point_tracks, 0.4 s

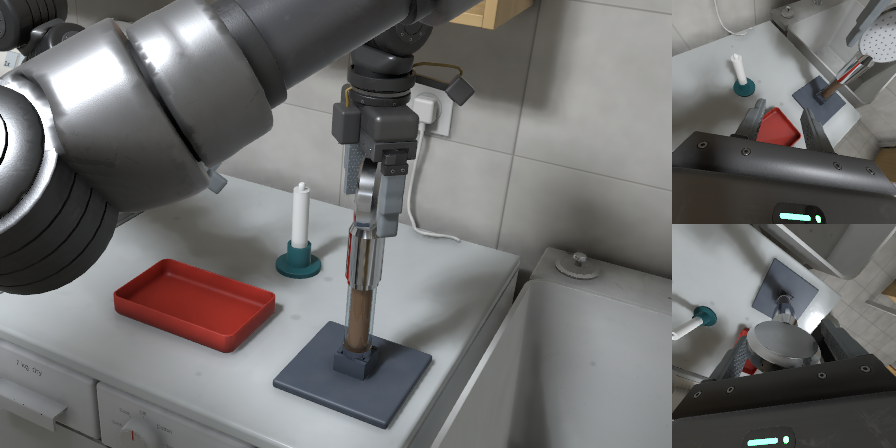R 37 -23 866, -6 89 46, 31 45 -84, 98. L -152 -64 963, 70 52 48, 24 46 -86, 50. Base. Camera 608, 6 -89 -46
0: (378.1, 97.7, 0.811)
1: (351.1, 180.5, 0.915)
2: (388.2, 226.7, 0.817)
10: (129.8, 112.8, 0.905)
11: (214.2, 182.6, 0.933)
12: (207.9, 159.8, 0.993)
base: (0.000, 0.000, 0.000)

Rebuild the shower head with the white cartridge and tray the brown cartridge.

0: (378.0, 97.4, 0.811)
1: (396.0, 185.5, 0.910)
2: (338.1, 220.3, 0.822)
10: (130.1, 113.1, 0.905)
11: (214.5, 182.8, 0.933)
12: (208.2, 160.0, 0.993)
